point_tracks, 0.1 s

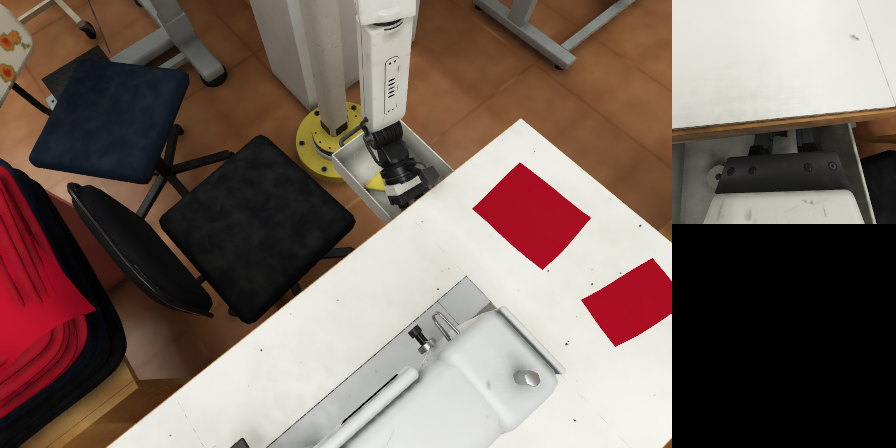R 164 -4 767, 41 88 23, -81 47 -36, 22. Camera 751, -8 -34 -94
0: (396.0, 164.5, 0.740)
1: (426.8, 216.1, 0.774)
2: (411.2, 226.0, 0.759)

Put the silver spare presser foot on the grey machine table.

0: (396.0, 164.3, 0.740)
1: (426.8, 215.9, 0.774)
2: (411.2, 225.8, 0.759)
